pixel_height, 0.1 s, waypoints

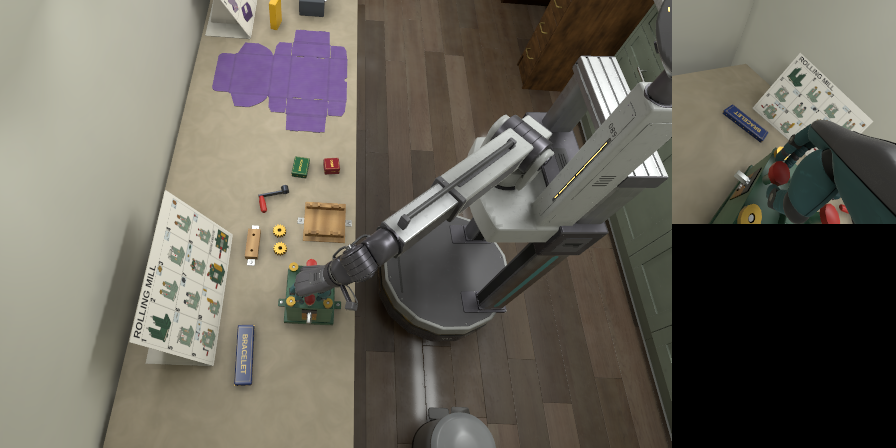R 5 1163 392, 2 100 0, -100 2 -2, 31, tips 16 24 121, 24 70 123, 6 71 122, -8 29 68, -17 30 58. Base. Camera 1370, 6 88 47, 100 -6 0

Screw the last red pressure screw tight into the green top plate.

R309297206499419500501t500500500i500501500m500500500r499502509l499502510 B501499500
